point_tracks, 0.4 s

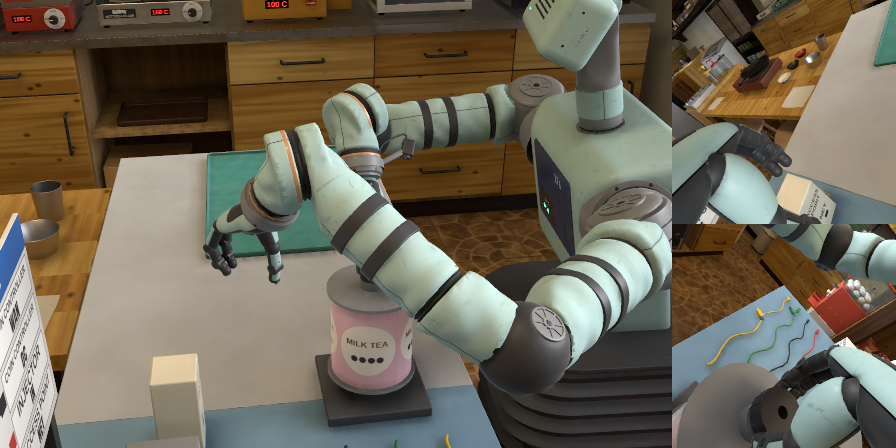R 52 52 1099, 1 89 47, 13 46 -88, 38, tips 12 15 104, 18 65 106, 3 66 105. L -103 54 971, 9 80 59, 89 20 -41, 50, tips 13 -8 105, 18 -71 106, 4 -70 106. Base. Camera 776, -1 -89 -46
0: (374.8, 181.2, 1.043)
1: (369.7, 250.4, 1.124)
2: (376.9, 271.7, 1.074)
3: (0.012, 0.015, 0.104)
4: (0.018, 0.065, 0.106)
5: (0.003, 0.066, 0.105)
10: (233.7, 185.5, 0.900)
11: (274.7, 274.3, 0.957)
12: (225.9, 261.2, 0.985)
13: (0.013, -0.008, 0.105)
14: (0.018, -0.071, 0.106)
15: (0.004, -0.070, 0.106)
base: (0.000, 0.000, 0.000)

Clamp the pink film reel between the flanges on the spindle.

0: (373.5, 181.8, 1.043)
1: (381.9, 255.3, 1.113)
2: (362.6, 267.5, 1.084)
3: (0.014, 0.025, 0.103)
4: (0.017, 0.056, 0.104)
5: (0.003, 0.059, 0.104)
10: (233.3, 185.5, 0.900)
11: (274.5, 274.4, 0.957)
12: (225.4, 261.3, 0.986)
